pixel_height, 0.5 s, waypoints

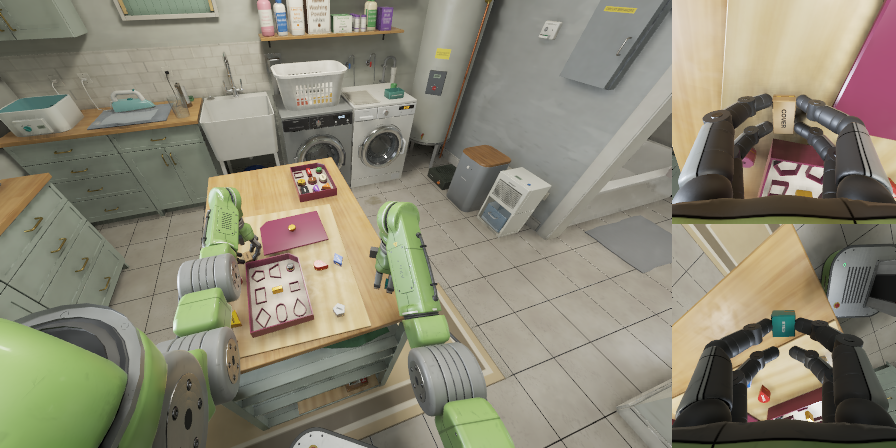R 139 642 412, 0 100 0, -26 0 -97, 22, tips 18 -19 146, 18 19 146, -18 13 145, -18 -14 145. L -328 713 568, 0 100 0, 86 0 50, 25, tips 18 20 147, 18 -21 146, -18 -21 147, -18 21 147. Base. Head 15 45. Camera 746, 0 70 71, 100 1 0

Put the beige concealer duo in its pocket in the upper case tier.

R383280104500500500485t500506498i500493498m500500500r500500500 L246253036500500500483t500495498i500507498m500507498r500493498 B500500500
